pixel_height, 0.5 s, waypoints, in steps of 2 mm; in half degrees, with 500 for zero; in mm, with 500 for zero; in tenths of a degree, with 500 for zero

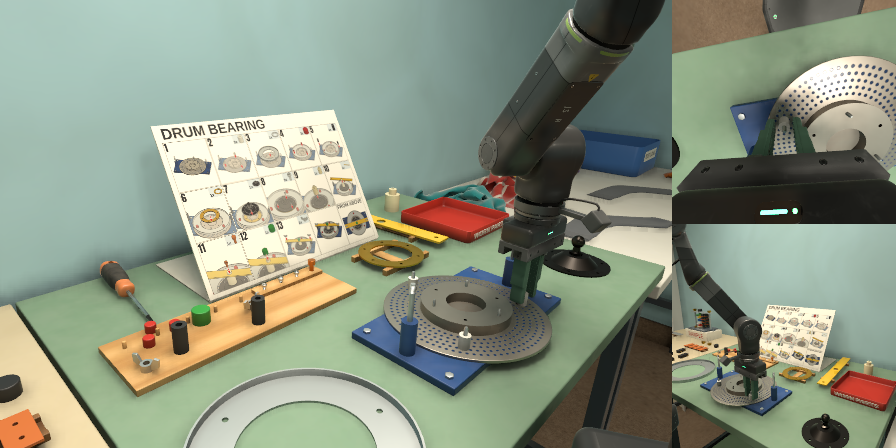R 305 350 668, 0 100 0, -77 0 -64, 25. Base. Camera 1239, 1 34 94, 100 -2 0

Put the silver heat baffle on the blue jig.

R524276460500504500500 B500500500
